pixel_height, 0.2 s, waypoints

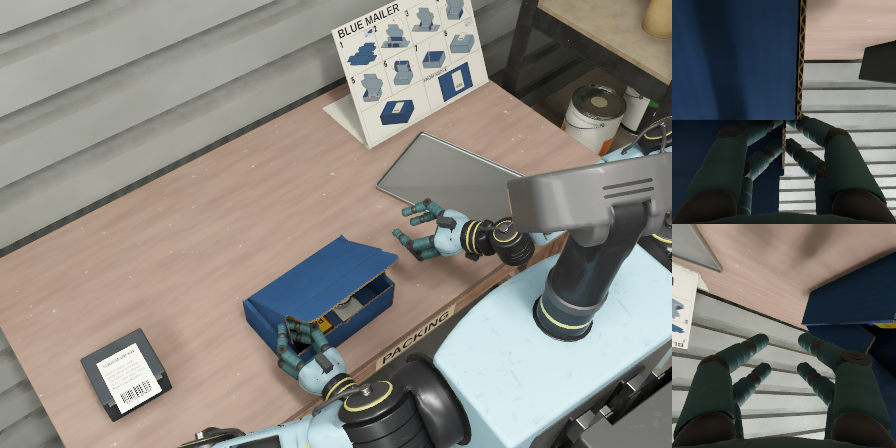R 143 1046 840, -77 42 48, -39 28 -87, 30, tips 19 -23 131, 19 23 131, -19 23 131, -19 -23 131. L -86 1080 623, -63 3 77, -77 -1 -63, 0, tips 19 7 130, 19 -6 130, -19 -6 131, -19 6 131. Base. Camera 1193, 0 78 63, 100 0 0

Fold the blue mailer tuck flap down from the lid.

R405220162498486480500t500499500i500500500m500500500r500500500 L286332112499500499500t500479487i500534474m500535473r500464473 B500500500
